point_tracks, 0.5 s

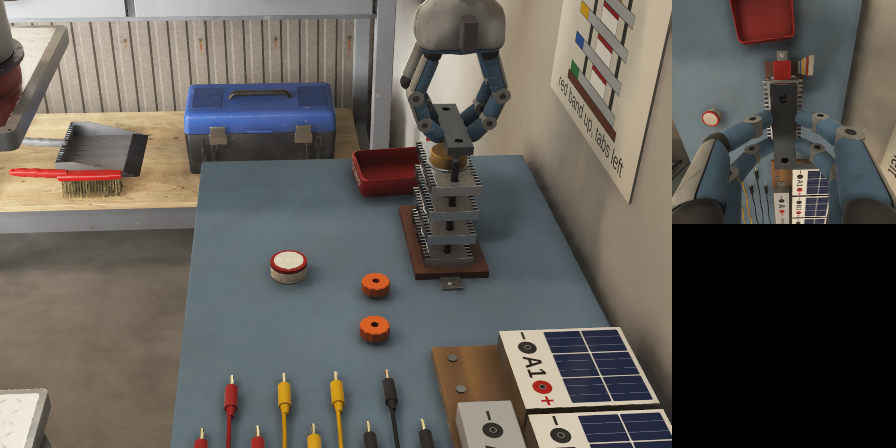R 129 -113 1002, 0 84 54, 100 -4 7, 22, tips 19 -18 146, 18 20 147, -18 19 146, -18 -19 146. Camera 1455, 1 -84 -54
0: (459.3, 16.8, 0.937)
1: (432.2, 121.5, 1.001)
2: (469.6, 120.3, 1.003)
3: (0.019, -0.018, 0.146)
4: (0.018, 0.020, 0.147)
5: (-0.018, 0.019, 0.146)
6: (-0.018, -0.019, 0.146)

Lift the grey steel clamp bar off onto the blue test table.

0: (417.2, -4.0, 0.952)
1: (399.7, 100.3, 1.016)
2: (423.5, 99.6, 1.018)
3: (0.019, -0.001, 0.139)
4: (0.018, -0.005, 0.136)
5: (-0.018, -0.004, 0.136)
6: (-0.018, 0.005, 0.136)
